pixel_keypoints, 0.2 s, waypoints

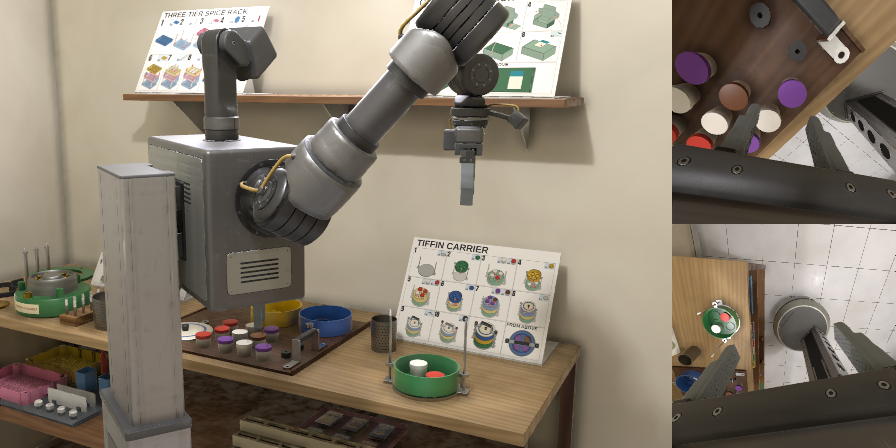R 235 -55 1341, 0 98 19, -20 19 -96, 110. L -196 245 1919, 0 98 19, -3 19 -98, 54. Camera 715, 0 -98 -19

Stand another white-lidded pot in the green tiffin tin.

R632352500 L407580510408655510410641510
